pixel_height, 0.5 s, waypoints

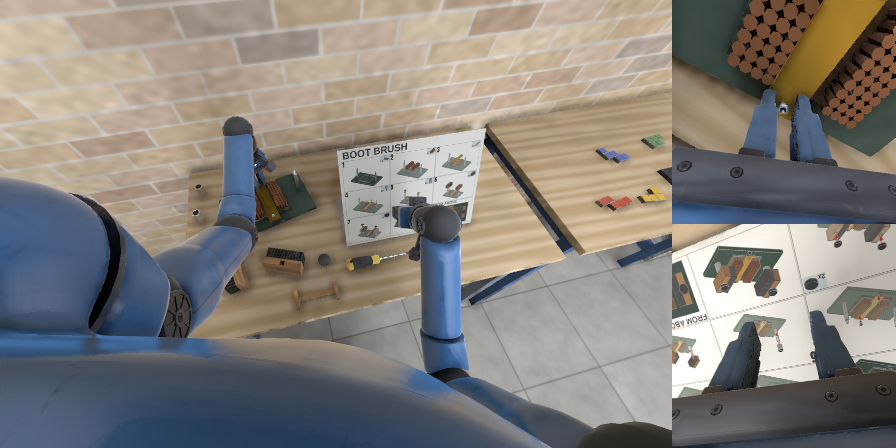R 192 621 408, -4 77 64, -100 0 -5, 48. L -267 726 592, 0 100 -1, -67 -1 -75, 17. Base. Head 17 59. Camera 769, 0 86 51, 100 0 0

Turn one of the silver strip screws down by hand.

R405210148 L257182044501366500500 B500500500
